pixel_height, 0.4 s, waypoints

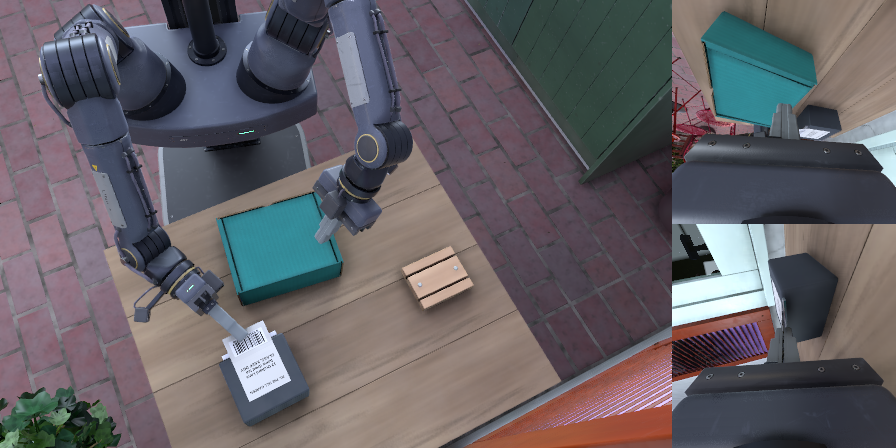R -125 990 224, 75 19 -63, -10 98 19, 0. L 17 942 389, -39 87 -31, 62 -1 -79, 0. Base. Camera 1073, 4 92 40, 100 -4 0

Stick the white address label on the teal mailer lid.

R237330091500500500499 L322234131500500500500 B500500500
